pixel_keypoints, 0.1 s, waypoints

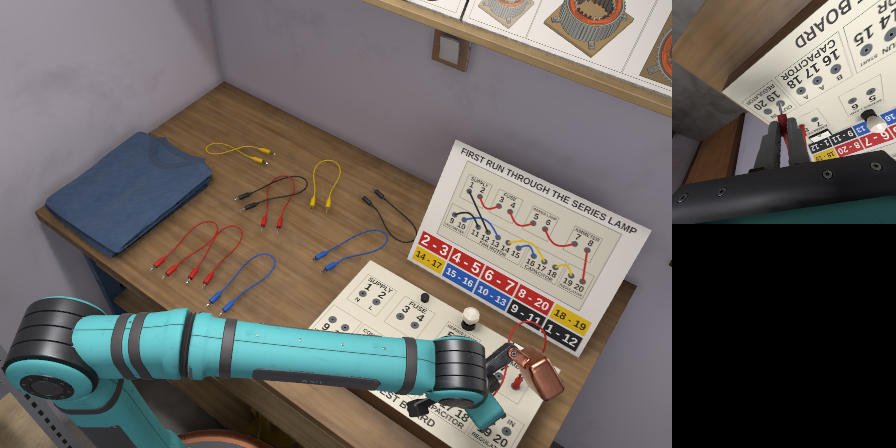R 246 309 1067, 35 46 82, -48 -66 57, 10. Camera 1153, -1 -66 -75

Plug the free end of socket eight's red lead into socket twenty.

R633773491655792495647777490
